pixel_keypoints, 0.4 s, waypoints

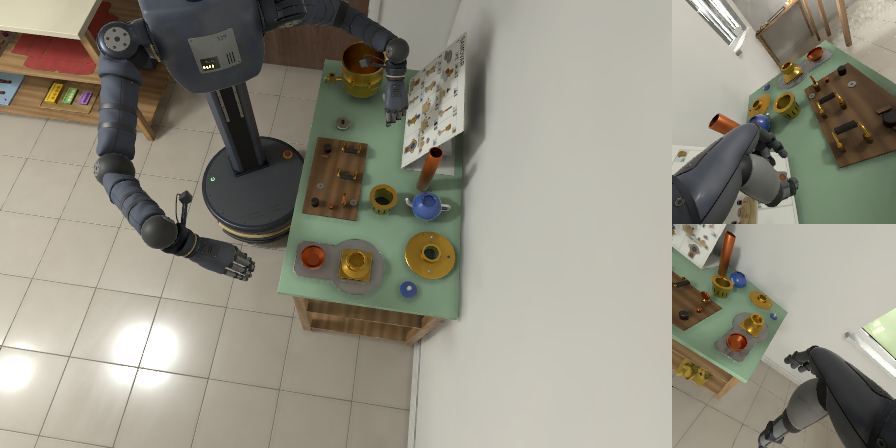R -277 97 1078, -1 40 92, 99 14 -5, 96, tips 15 -12 123, 21 106 124, 4 106 125, -13 107 122, -28 104 102. L 176 -361 1426, -1 41 91, -4 -91 41, 19, tips 15 -23 124, 15 -70 125, 6 -43 74, -10 -40 66, -21 -39 60. Base. Camera 1313, 1 -40 -92

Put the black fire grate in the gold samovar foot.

R381530501 L561264561557293558557309556t500501500i500499500m500500500r500500500l500500500
